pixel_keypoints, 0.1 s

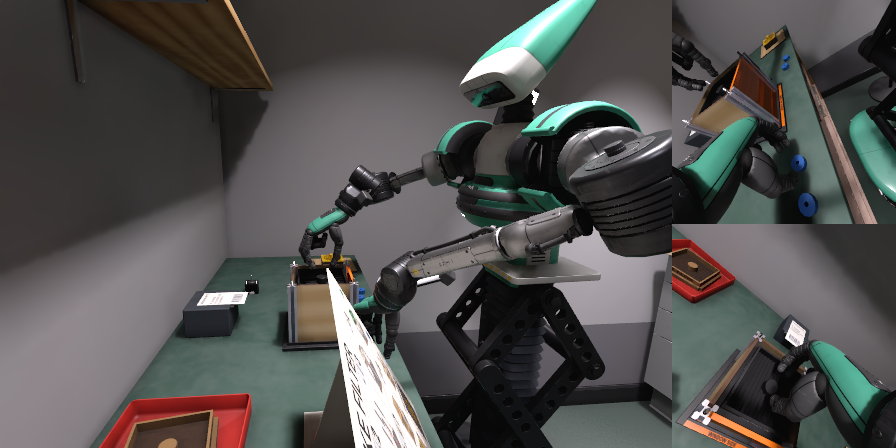R -33 93 866, 0 97 22, -100 2 -9, 35, tips 15 22 124, 23 72 125, 6 72 125, -10 41 64, -21 39 59. L 93 250 734, 0 98 20, 34 19 -92, 37, tips 15 -21 124, 24 -73 125, 6 -73 125, -10 -40 66, -21 -39 60. Base. Camera 450, 0 -98 -21

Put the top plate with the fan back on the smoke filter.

R485475503496547503476548504t500500500i500500500m500500500r500500501l500500500 L545597500551690496537668504t500500500i500500500m500500500r500500500l500500500 B500500500
